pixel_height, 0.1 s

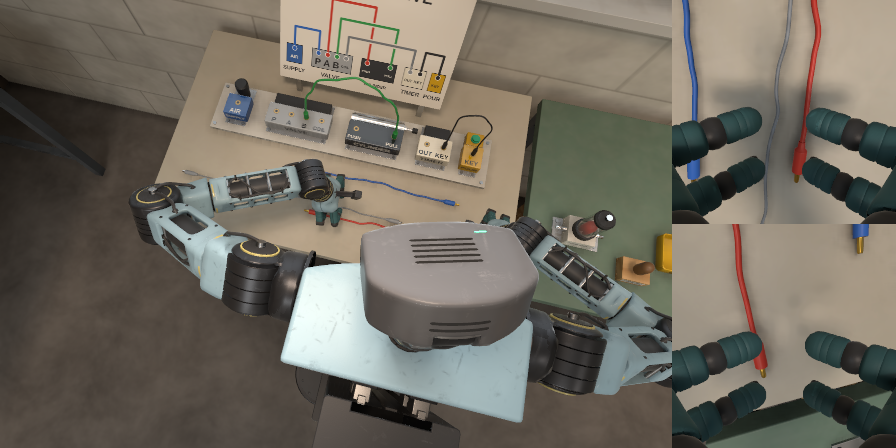R 374 1066 266, -5 97 24, 37 -21 91, 23, tips 19 -20 109, 19 20 109, -19 20 109, -19 -20 109. L 0 1066 356, 23 97 7, -14 11 -98, 24, tips 19 20 109, 19 -20 109, -19 -20 109, -19 20 109. Base. Camera 1136, 0 96 27, 100 0 0

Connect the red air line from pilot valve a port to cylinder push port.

R479243054480489495501t500500500i500500500m500500500r500500500 L324207053495508520501t500500500i500501500m500500499r500501500 B500500500
